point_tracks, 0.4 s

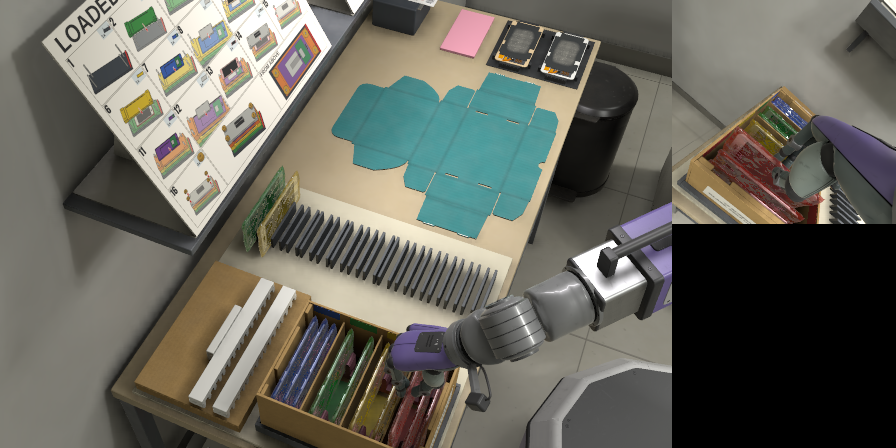R 108 240 1172, -1 64 77, -94 -27 21, 4, tips 15 38 121, 23 58 122, 7 56 123, -8 29 64, -17 31 56. Base. Camera 1205, 0 -63 -77
0: (416.3, 344.0, 1.080)
1: (416.6, 389.8, 1.169)
2: (400.9, 384.7, 1.174)
3: (0.015, 0.038, 0.121)
4: (0.023, 0.058, 0.122)
5: (0.007, 0.056, 0.123)
6: (-0.008, 0.029, 0.064)
7: (-0.017, 0.031, 0.056)
base: (0.000, 0.000, 0.000)

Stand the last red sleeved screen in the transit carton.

0: (415.8, 350.9, 1.095)
1: (414.9, 395.2, 1.185)
2: (401.9, 391.0, 1.189)
3: (0.016, 0.047, 0.118)
4: (0.023, 0.055, 0.121)
5: (0.006, 0.051, 0.120)
6: (-0.008, 0.029, 0.063)
7: (-0.016, 0.031, 0.057)
